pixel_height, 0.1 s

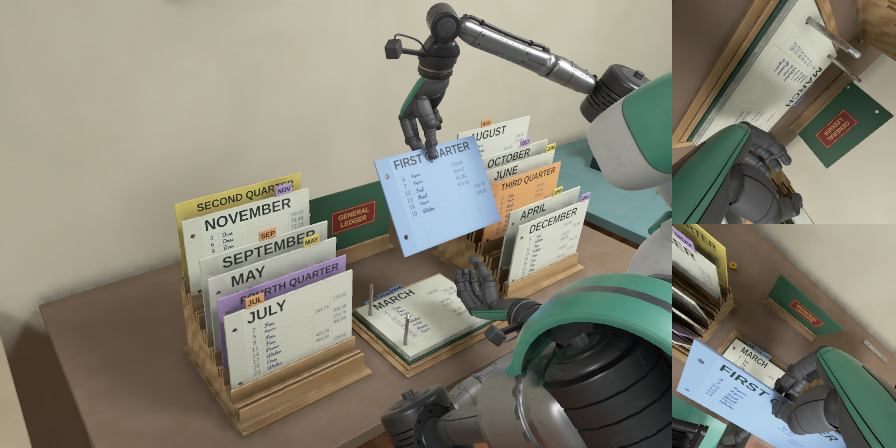R 174 380 961, 30 85 -43, -48 52 70, 0, tips 15 41 124, 24 53 125, 6 53 125, -10 43 56, -22 42 51. L 267 606 932, -32 -46 83, 28 -88 -38, 34, tips 15 -22 124, 21 -71 125, 4 -71 125, -13 -72 122, -28 -74 110. Base. Camera 738, 1 48 88, 100 -2 0

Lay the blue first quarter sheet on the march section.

R428152359t503530485i496486493m499485492r500500500l500500500 L467265150514499511500t500500500i500501500m500500500r500501500l500501500 B500500500
